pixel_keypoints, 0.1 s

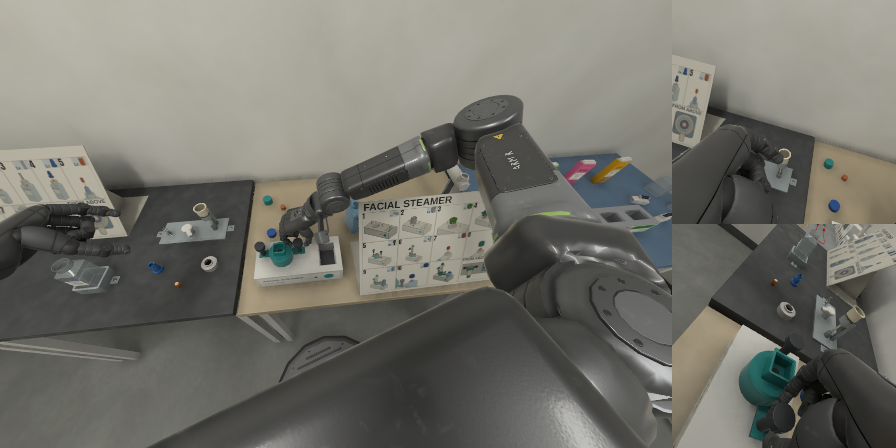R -110 55 651, 1 58 81, -100 -3 3, 19, tips 15 24 124, 15 70 126, 6 44 71, -10 41 63, -22 40 56. L -379 10 383, 56 6 82, 61 65 -46, 54, tips 16 0 125, 15 -93 126, 6 -44 74, -10 -40 66, -22 -39 59. Base. Head -23 54. Camera 688, 0 -58 -81

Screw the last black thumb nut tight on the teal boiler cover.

R454488502470523507453527498t500500500i500500500m499500502r500500502l500500502 L151503500283532497276486503t500500500i500500500m500500500r500500499l500500500 B500500500 E500500
